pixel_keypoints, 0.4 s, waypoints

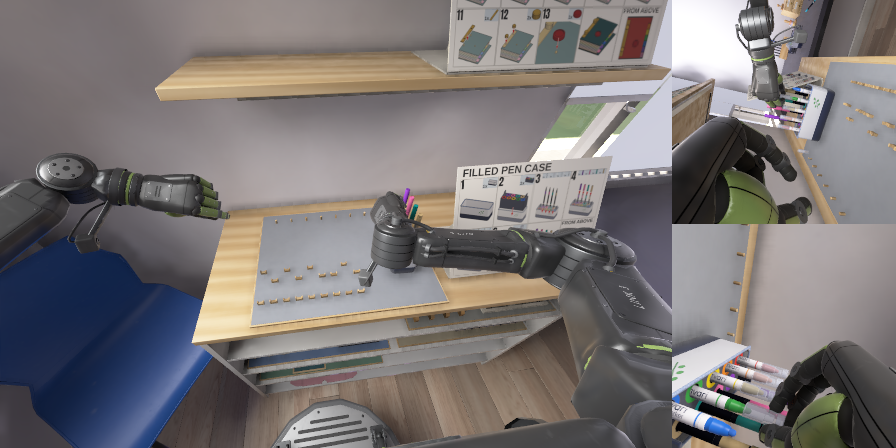R 163 -12 589, 70 2 71, -57 -59 58, 3, tips 18 31 126, 21 54 122, 5 43 114, -9 34 64, -20 35 59. L -258 -24 525, 36 17 92, -93 -1 37, 5, tips 22 -31 124, 21 -64 125, 5 -37 69, -9 -34 64, -20 -36 59. Base. Camera 584, 0 -70 -72

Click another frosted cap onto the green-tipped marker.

R534502538564506537560500529t501510498i499494498m500501500r500500500l501499501 L327461499379482497386482501t500500500i501500501m500500500r500501500l501500501 B500500500
